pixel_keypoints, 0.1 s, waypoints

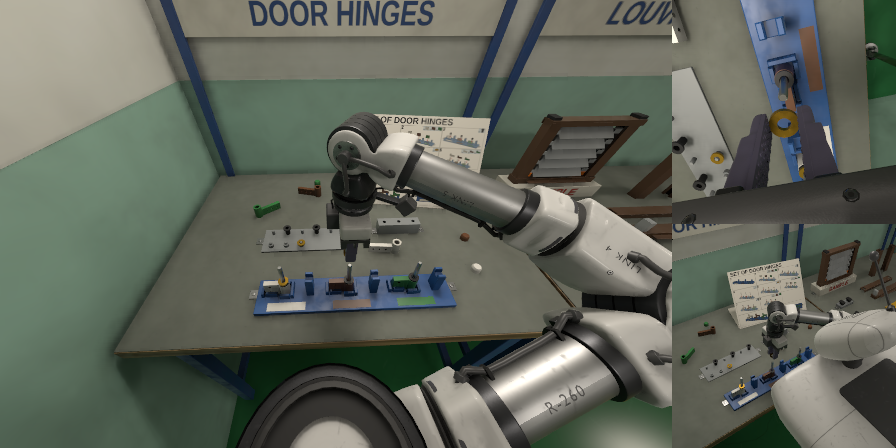R 28 52 454, 0 70 71, 4 71 -70, 23. Base. Camera 519, 0 -72 -69

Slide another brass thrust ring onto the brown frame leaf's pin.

R517469504513528496515549505 B500500500
